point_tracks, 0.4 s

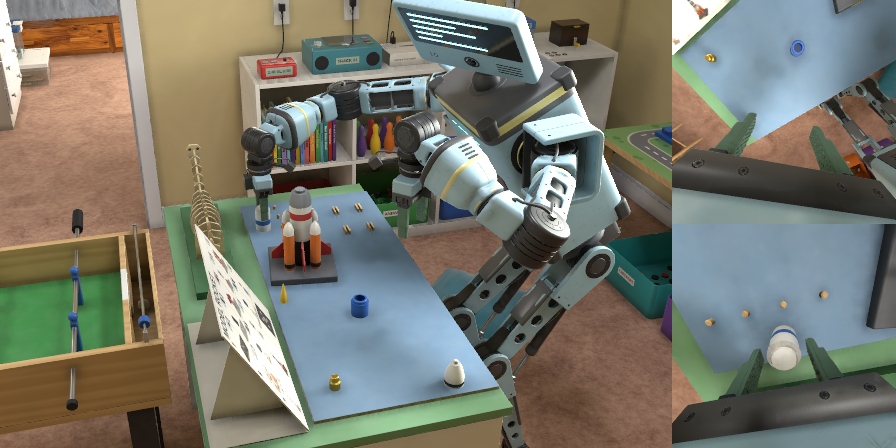R -207 -38 2198, 1 88 48, 26 47 -85, 59. L 162 -1 1653, 0 87 49, 51 -43 75, 75. Base. Camera 1096, 0 -88 -48
0: (259.0, 170.9, 2.140)
1: (258.8, 203.3, 2.232)
2: (263.9, 216.0, 2.165)
10: (413.9, 171.3, 1.594)
11: (421.0, 213.1, 1.689)
12: (401.2, 232.2, 1.618)
base: (0.000, 0.000, 0.000)

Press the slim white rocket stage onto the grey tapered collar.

0: (259.4, 175.6, 2.148)
1: (259.1, 207.8, 2.239)
2: (264.2, 220.5, 2.172)
10: (413.9, 171.0, 1.594)
11: (421.0, 212.8, 1.688)
12: (401.2, 231.9, 1.618)
